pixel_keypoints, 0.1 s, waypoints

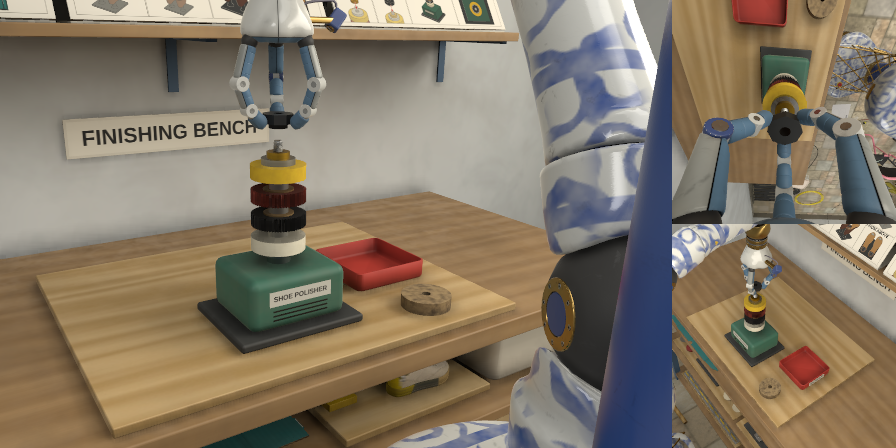R -72 -135 777, -2 95 30, 13 30 -94, 33, tips 0 -23 146, 22 12 147, -21 13 146. Base. Camera 393, 2 -95 -30

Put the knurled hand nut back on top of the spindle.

R438205505440351496440358514t500515494i480489490m519488489 B500500500
